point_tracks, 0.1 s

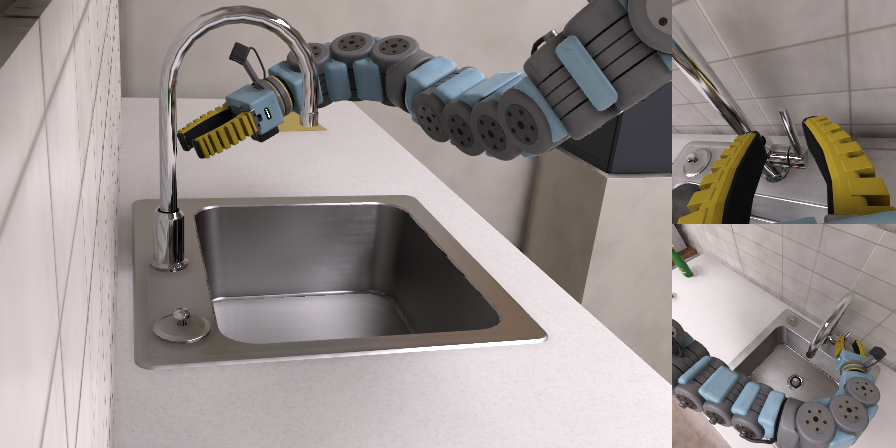R -207 -115 1125, -77 52 -37, -56 -27 78, 37. Base. Camera 474, 7 -93 -37
0: (258.4, 105.3, 1.170)
1: (199.7, 147.5, 1.103)
2: (183.1, 139.8, 1.148)
base: (0.000, 0.000, 0.000)

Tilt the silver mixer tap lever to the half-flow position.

0: (243.1, 113.6, 1.161)
1: (182.2, 156.5, 1.095)
2: (166.9, 148.4, 1.139)
